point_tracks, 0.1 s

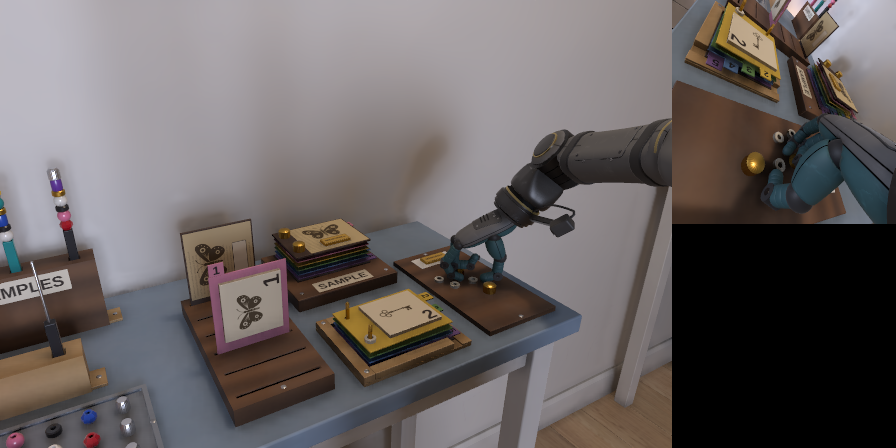R 202 87 767, 2 92 40, -99 -4 14, 12, tips 15 22 91, 14 57 92, 5 36 62. Base. Camera 399, -2 -92 -40
0: (477.5, 206.4, 0.719)
1: (481.2, 281.4, 0.765)
2: (459.2, 280.3, 0.770)
3: (0.015, 0.022, 0.091)
4: (0.014, 0.057, 0.092)
5: (0.005, 0.036, 0.062)
base: (0.000, 0.000, 0.000)

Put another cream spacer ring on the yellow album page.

0: (477.4, 207.7, 0.720)
1: (480.9, 282.6, 0.766)
2: (459.4, 281.4, 0.770)
3: (0.015, 0.023, 0.091)
4: (0.014, 0.055, 0.092)
5: (0.005, 0.037, 0.062)
